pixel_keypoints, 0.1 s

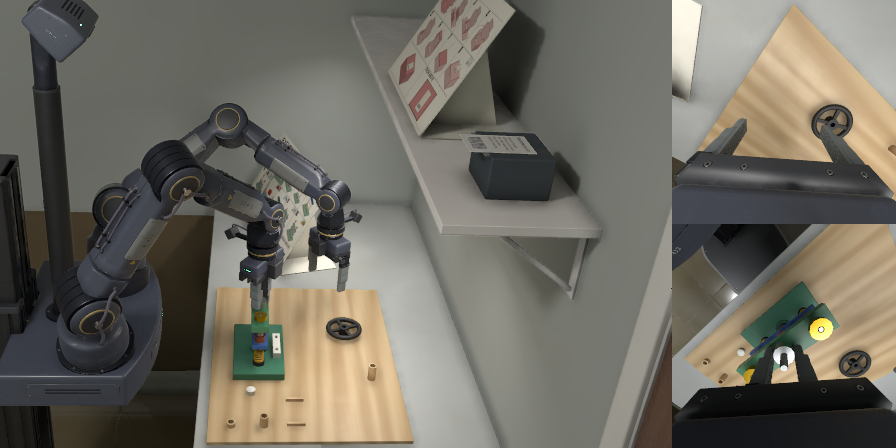R -171 173 1854, -8 88 47, 47 -38 79, 28. L -24 132 2065, -8 88 47, 63 41 -66, 105. Base. Camera 1190, 8 -88 -47

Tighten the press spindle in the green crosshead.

R426544500420614507428611493 L493514500 B500500500
